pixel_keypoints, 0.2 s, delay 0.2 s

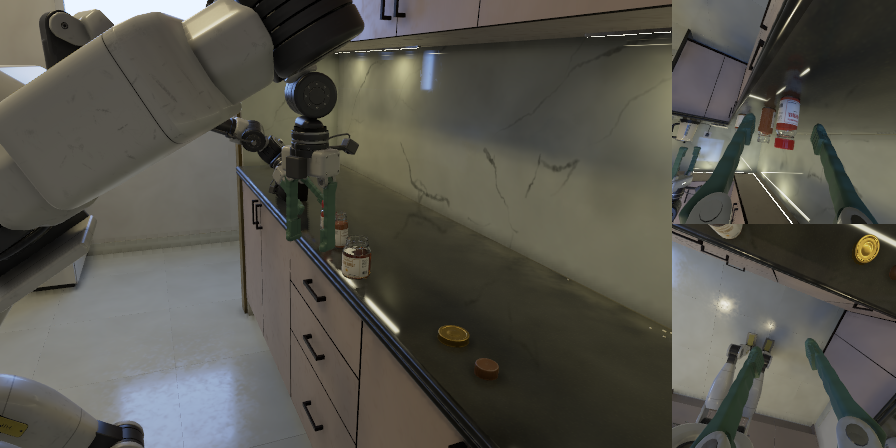R -47 23 850, -2 95 31, 77 21 -60, 66. L -73 -57 1450, 55 74 -38, 72 -19 67, 88. Camera 477, 3 -95 -31

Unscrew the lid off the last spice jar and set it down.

R451408513439496518466514506 L460432503492469502466477503
